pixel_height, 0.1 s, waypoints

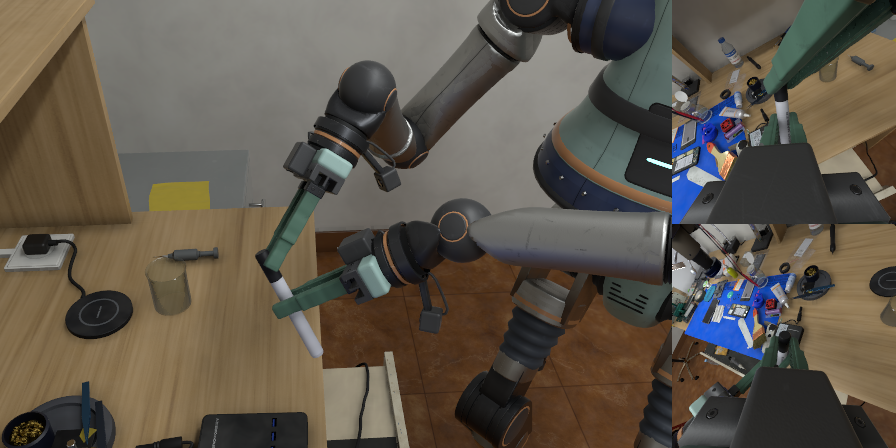R -74 469 562, -49 68 -55, -28 47 83, 15. L -58 521 540, -83 55 9, 25 23 94, 14. Camera 697, 0 60 80, 100 0 0

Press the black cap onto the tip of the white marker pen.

R271256230500500500485 L288304174499500500528
